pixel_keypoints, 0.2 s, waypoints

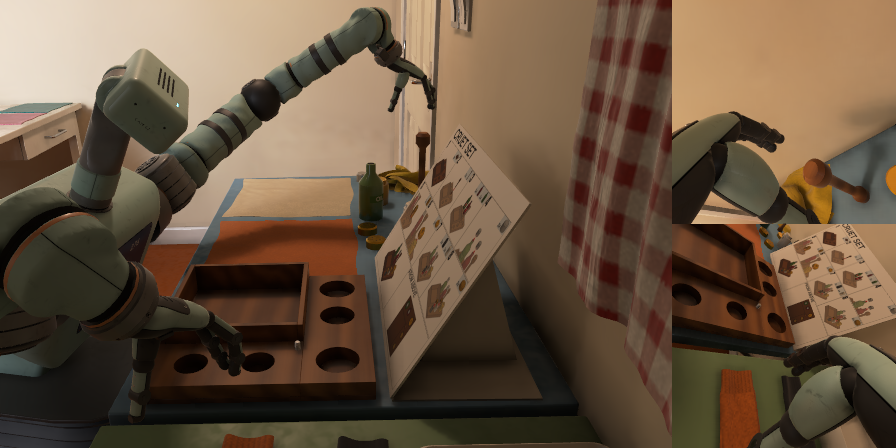R -143 153 547, 2 93 36, 69 -28 67, 81, tips 13 -10 103, 18 89 104, 3 90 105. L 173 -269 1315, 2 93 37, -96 12 -26, 81, tips 13 10 103, 18 -89 104, 3 -90 105. Base. Camera 482, -2 -93 -37

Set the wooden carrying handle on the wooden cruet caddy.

R333570500t500500500i500500500m500500500 L579248505558332505595327504t500493501i500507501m500507500 B500500500
